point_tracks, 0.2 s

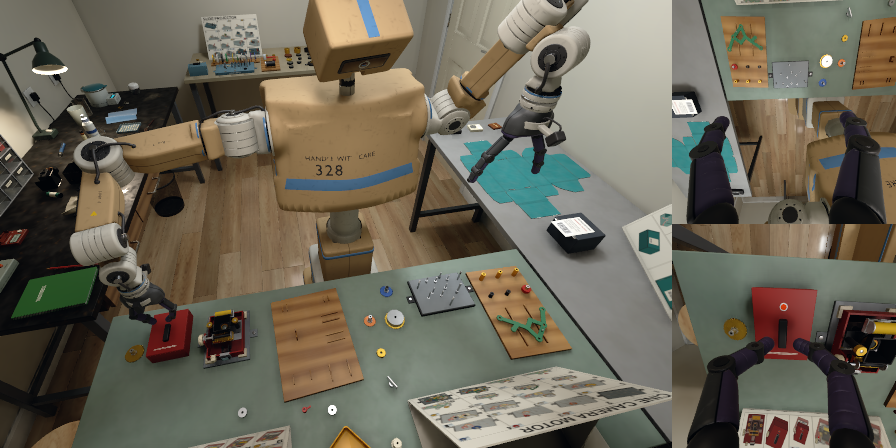R -468 253 848, -2 70 72, 98 -13 15, 22, tips 0 -20 146, 0 19 147. L 362 -110 680, 1 70 71, -98 15 -13, 126, tips 0 75 146, 0 -74 147. Base. Camera 888, -1 -70 -71
0: (140.3, 293.7, 0.763)
1: (150.9, 319.5, 0.845)
2: (167.5, 316.7, 0.852)
3: (0.000, -0.020, 0.146)
4: (0.000, 0.019, 0.147)
10: (528.4, 118.8, 0.595)
11: (472.9, 175.7, 0.671)
12: (535.2, 167.2, 0.690)
13: (0.000, 0.075, 0.146)
14: (0.000, -0.074, 0.147)
base: (0.000, 0.000, 0.000)

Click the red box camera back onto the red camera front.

0: (141.6, 298.7, 0.774)
1: (152.8, 323.9, 0.857)
2: (169.1, 320.9, 0.863)
10: (528.4, 118.8, 0.595)
11: (472.8, 175.6, 0.671)
12: (535.1, 167.1, 0.690)
